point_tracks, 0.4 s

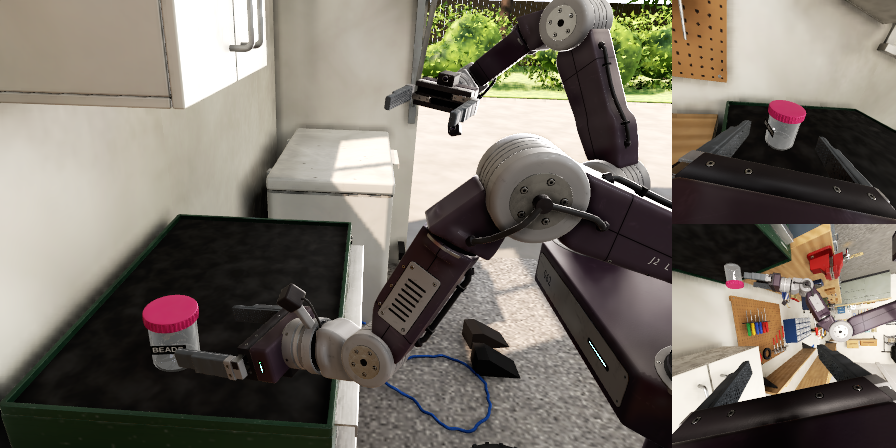R 150 -201 851, -52 40 -75, 85 33 -41, 110. L -176 161 706, -86 4 51, 47 -35 81, 110. Camera 515, 2 -91 -41
0: (444.3, 95.2, 0.942)
1: (387.3, 100.6, 0.878)
2: (455.6, 117.6, 0.824)
10: (279.9, 340.4, 0.644)
11: (242.0, 311.2, 0.759)
12: (181.7, 359.2, 0.653)

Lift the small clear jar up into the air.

0: (444.1, 95.2, 0.942)
1: (387.1, 100.6, 0.878)
2: (455.4, 117.7, 0.825)
10: (249.5, 343.2, 0.676)
11: (217.4, 314.8, 0.790)
12: (156.2, 361.2, 0.685)
